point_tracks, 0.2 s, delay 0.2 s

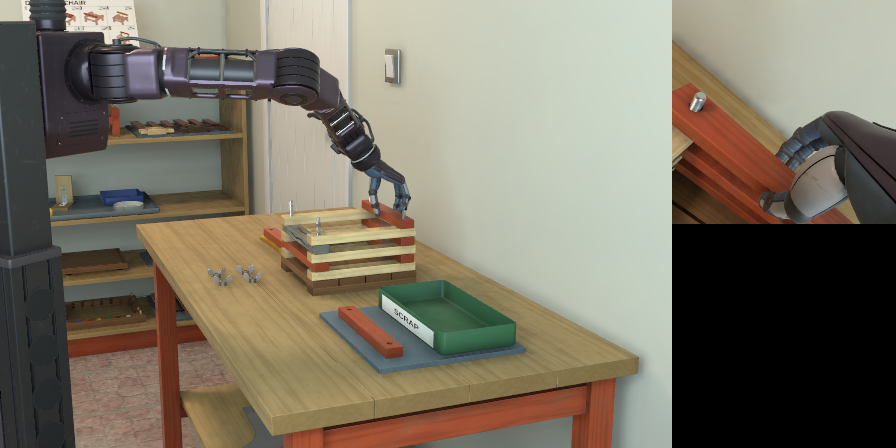R 108 -30 1930, 1 97 23, 94 -8 33, 26, tips 13 20 105, 18 58 105, 4 59 105, -11 58 103, -24 58 92. Base. Camera 544, -1 -97 -23
0: (386.4, 153.1, 1.903)
1: (375.9, 209.8, 1.923)
2: (395.9, 208.2, 1.938)
3: (0.013, 0.020, 0.105)
4: (0.018, 0.058, 0.105)
5: (0.004, 0.059, 0.105)
6: (-0.011, 0.058, 0.103)
7: (-0.024, 0.058, 0.092)
base: (0.000, 0.000, 0.000)

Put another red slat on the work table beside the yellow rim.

0: (386.5, 150.6, 1.902)
1: (379.5, 207.1, 1.924)
2: (392.5, 206.1, 1.934)
3: (0.014, 0.039, 0.099)
4: (0.017, 0.047, 0.103)
5: (0.003, 0.053, 0.104)
6: (-0.010, 0.055, 0.101)
7: (-0.024, 0.056, 0.092)
